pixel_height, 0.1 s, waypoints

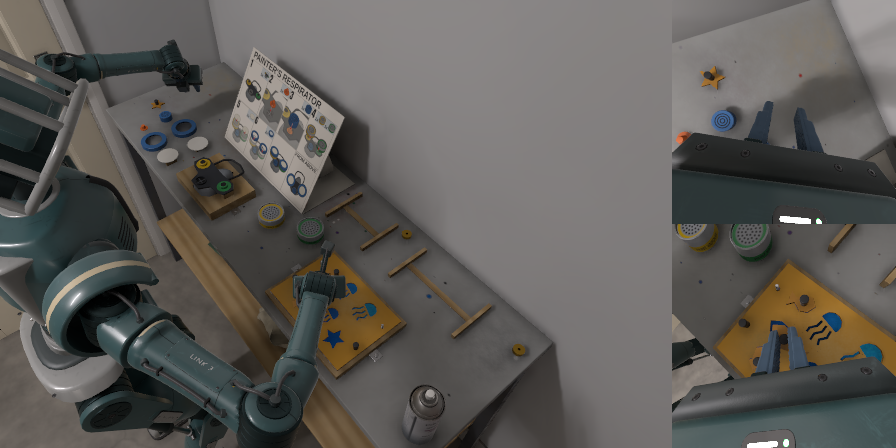R -39 989 644, -1 82 58, 100 0 1, 12. L -471 952 1376, -2 84 55, 100 -1 5, 30. Base. Camera 1049, 0 77 64, 100 0 0

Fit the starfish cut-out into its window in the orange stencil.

R320284060500501500488 L167086076502466500500 B500500500
